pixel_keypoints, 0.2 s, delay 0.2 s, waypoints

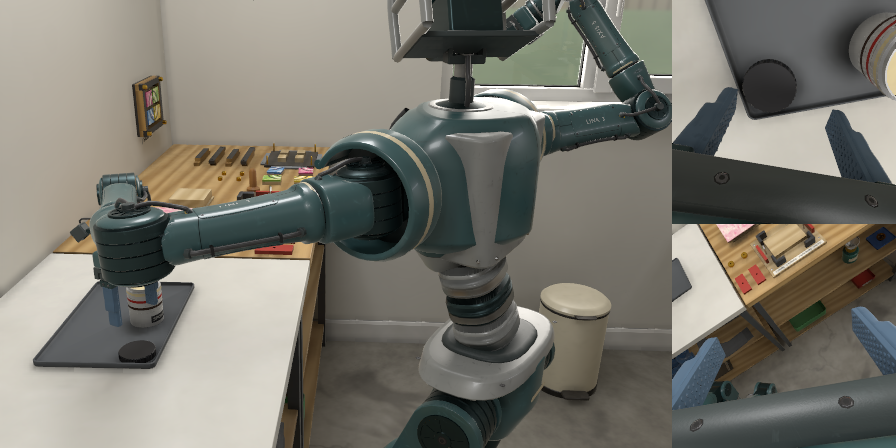R 331 -377 1429, -70 52 49, 41 -27 87, 110. L -348 144 1127, -1 94 35, 45 -31 84, 77. Base. Camera 633, 1 -93 -36

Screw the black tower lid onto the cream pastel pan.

R695187500 L292554499295630499304668499 B500500500
